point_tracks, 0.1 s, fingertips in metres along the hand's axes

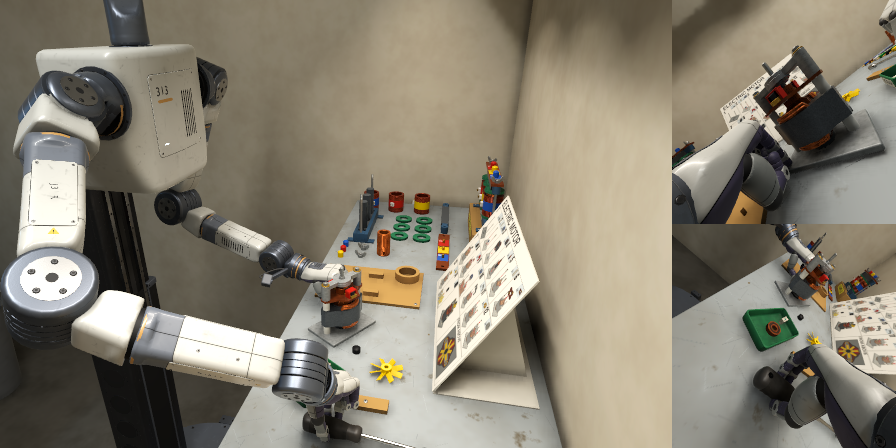R -11 344 788, 10 93 34, 30 -36 89, 26, tips 16 24 124, 24 64 125, 6 64 125, -10 43 56, -22 41 51. L 29 200 1130, 59 81 7, -70 47 53, 0, tips 21 -44 80, 17 -50 125, 6 -44 74, -10 -41 66, -22 -39 60. Base. Camera 644, -1 -92 -39
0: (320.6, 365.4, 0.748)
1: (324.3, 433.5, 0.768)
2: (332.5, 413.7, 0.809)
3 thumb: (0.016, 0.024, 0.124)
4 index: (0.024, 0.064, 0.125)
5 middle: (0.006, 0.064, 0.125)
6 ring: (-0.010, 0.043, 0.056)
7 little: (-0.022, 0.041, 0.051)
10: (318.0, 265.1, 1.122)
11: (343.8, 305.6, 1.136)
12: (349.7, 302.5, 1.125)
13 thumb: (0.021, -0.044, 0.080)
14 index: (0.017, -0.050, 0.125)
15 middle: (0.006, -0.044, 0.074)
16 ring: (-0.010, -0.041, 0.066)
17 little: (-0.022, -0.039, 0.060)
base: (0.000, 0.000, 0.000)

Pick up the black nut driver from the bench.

0: (322.0, 362.5, 0.745)
1: (327.0, 427.5, 0.772)
2: (332.5, 414.2, 0.800)
3 thumb: (0.019, 0.057, 0.112)
4 index: (0.022, 0.048, 0.119)
5 middle: (0.006, 0.048, 0.118)
6 ring: (-0.010, 0.044, 0.056)
7 little: (-0.021, 0.041, 0.051)
10: (319.1, 269.7, 1.126)
11: (344.1, 310.2, 1.142)
12: (350.0, 307.4, 1.131)
14 index: (0.018, -0.047, 0.124)
17 little: (-0.022, -0.039, 0.059)
